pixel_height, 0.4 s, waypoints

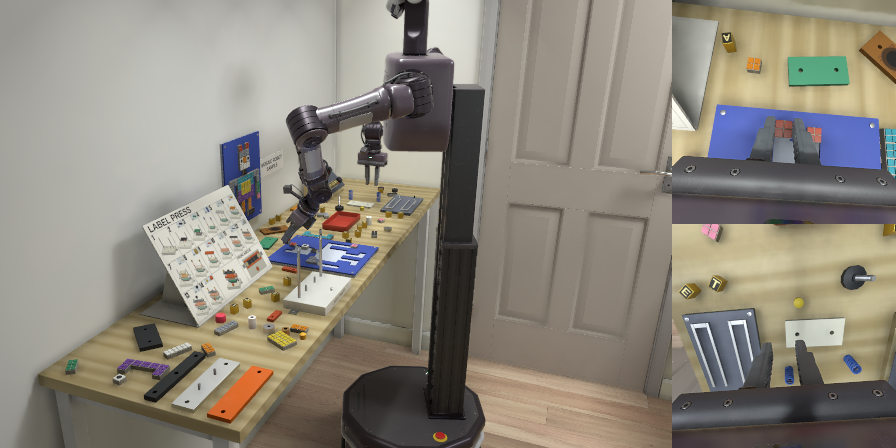R 149 654 2328, 0 100 0, -93 0 37, 25. L -157 706 1841, -52 83 20, 36 0 93, 19. Base. Camera 766, 0 34 94, 100 -1 0

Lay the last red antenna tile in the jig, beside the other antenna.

R371181112500501500500 L288242037500500500492 B500500500
